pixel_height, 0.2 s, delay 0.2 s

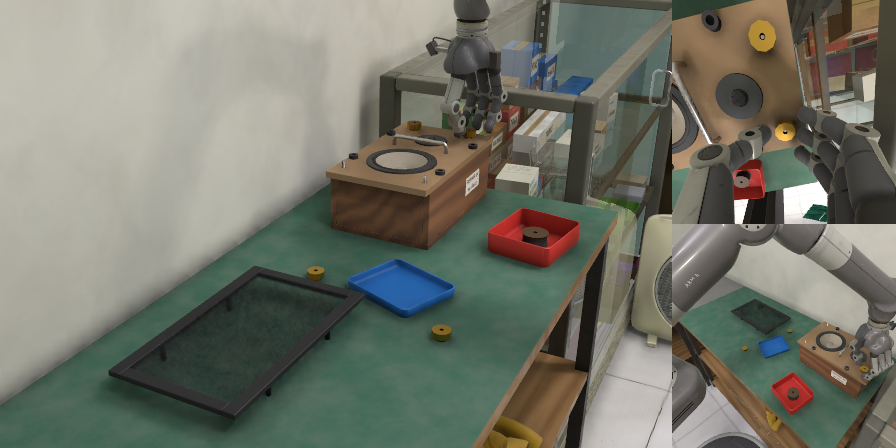R 260 527 1659, 2 100 2, 70 -3 71, 33, tips 0 -29 176, 30 26 178, 0 28 178, -30 27 178. Base. Camera 683, 0 41 91, 100 1 0

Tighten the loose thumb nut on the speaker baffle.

R468121156500397500501t500500500i500500500m500500500r500500500 B500500500
